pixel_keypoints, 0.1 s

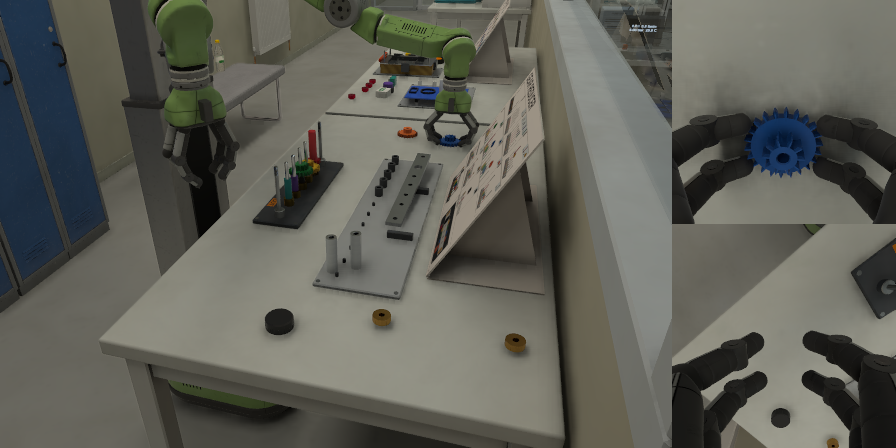R -223 -88 931, 3 87 49, 80 -31 51, 30, tips 18 -23 146, 18 23 147, -18 23 147, -18 -23 146. L 309 -219 1480, 3 87 49, 95 13 -28, 46, tips 19 31 133, 18 -32 133, -18 -31 133, -18 31 133. Base. Camera 544, -3 -87 -49

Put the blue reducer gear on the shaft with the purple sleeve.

R359319500355428498384416501t500500500i500500500m500500500r500500500 L615316502620382503603379500t500495499i500511497m500510497r500489497 B500500500
